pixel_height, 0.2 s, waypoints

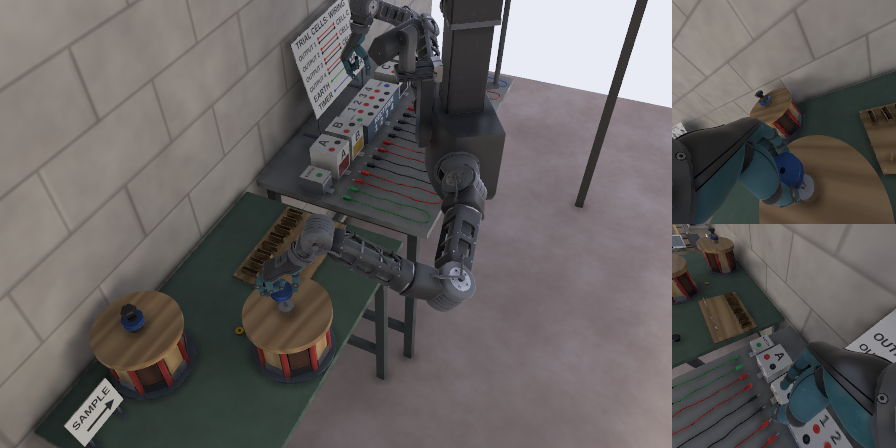R 21 1097 1786, 41 88 -24, -91 38 -14, 13, tips 15 27 125, 15 66 126, 6 43 74, -10 40 66. L -204 1177 952, 1 100 0, 100 -1 4, 49, tips 14 -18 126, 25 -82 125, 3 -83 125, -10 -41 66. Base. Camera 1434, -4 71 70, 100 6 0

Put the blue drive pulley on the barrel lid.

Rt500500500i500500500m500500499r500500500 L283287253499500498485t500490499i499504500m500505499r500500499
